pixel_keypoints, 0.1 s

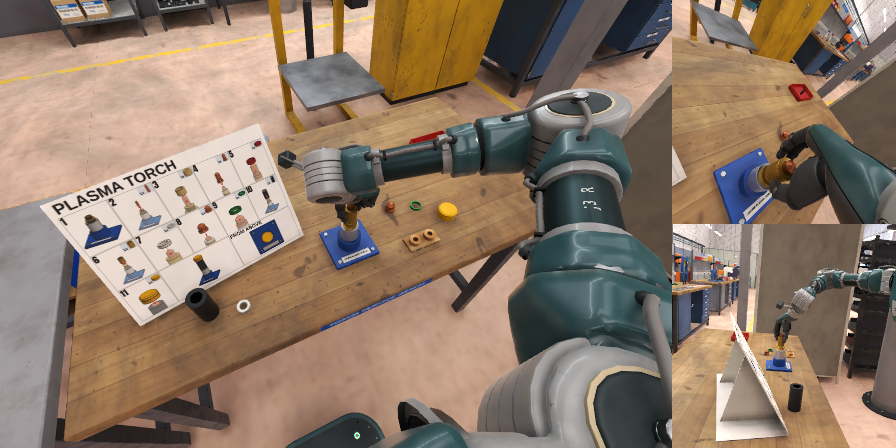R 31 -31 672, 0 60 80, 56 -66 50, 30, tips 15 24 124, 24 69 125, 6 69 126, -10 43 56, -22 42 51. Base. Head -24 53. Camera 656, 0 -60 -80

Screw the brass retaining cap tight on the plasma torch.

R516421500511494493515465507t500495500i500505500m500506499r500499502l500499502 B500500500
